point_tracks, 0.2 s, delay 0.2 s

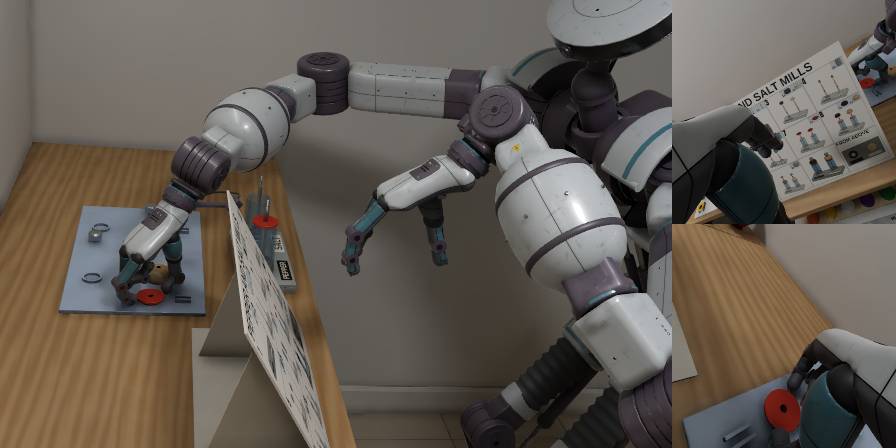R -334 128 1523, -13 90 42, -69 22 -69, 32, tips 23 22 137, 24 95 139, 9 54 92. L 89 49 1262, -13 90 42, 94 -2 33, 119, tips 22 14 152, 30 -130 154, 6 -130 154. Base. Camera 809, 13 -90 -42
0: (150.4, 234.8, 1.472)
1: (159.7, 290.8, 1.541)
2: (135.1, 299.0, 1.505)
3: (0.023, 0.022, 0.137)
4: (0.024, 0.095, 0.139)
5: (0.009, 0.054, 0.092)
10: (409.1, 181.3, 1.212)
11: (437.9, 254.6, 1.285)
12: (351.4, 257.2, 1.239)
13: (0.022, 0.014, 0.152)
14: (0.030, -0.130, 0.154)
15: (0.006, -0.130, 0.154)
base: (0.000, 0.000, 0.000)

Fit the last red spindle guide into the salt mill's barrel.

0: (150.4, 234.8, 1.473)
1: (158.0, 291.4, 1.538)
2: (136.9, 298.4, 1.507)
3: (0.024, 0.027, 0.133)
4: (0.025, 0.088, 0.134)
5: (0.009, 0.054, 0.090)
10: (409.1, 181.2, 1.212)
11: (438.0, 254.6, 1.285)
12: (351.5, 257.2, 1.239)
